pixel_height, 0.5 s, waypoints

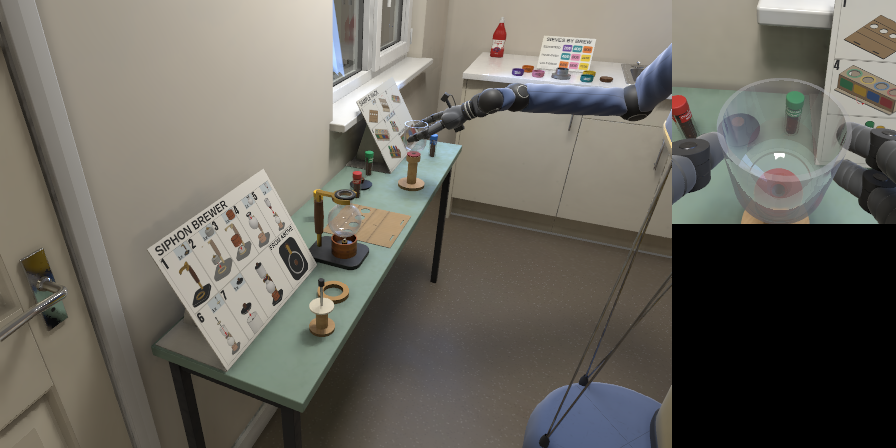R 285 574 1614, -77 53 35, 41 0 91, 78, tips 0 -53 177, 15 48 178, -15 48 178. Base. Camera 775, 0 50 86, 100 0 0

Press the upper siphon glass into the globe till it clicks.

R417128217500500500478t500530495i500477497m500478497
